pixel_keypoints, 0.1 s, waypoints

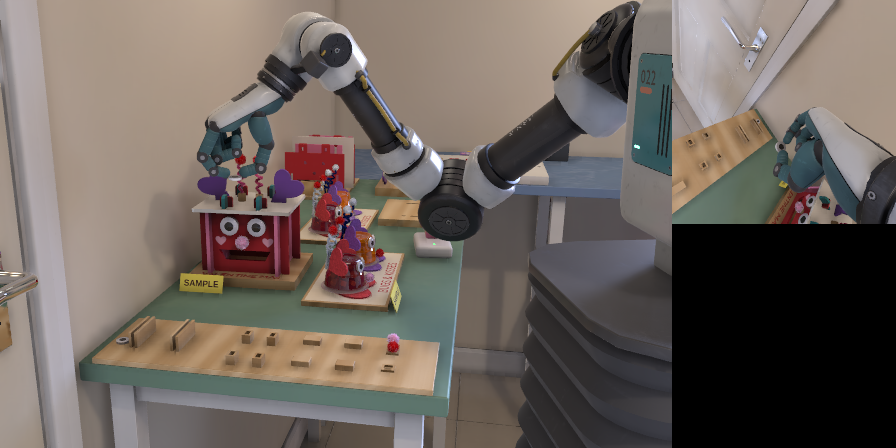R -142 -61 1013, -6 96 27, -96 2 -28, 4, tips 18 34 106, 18 61 107, 6 45 63, -10 43 56, -22 42 51. Base. Camera 434, 0 -96 -27

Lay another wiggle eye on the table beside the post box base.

R399305500405433499391433500t500505497i501495497m500500500r500500500l500500500 B473430449
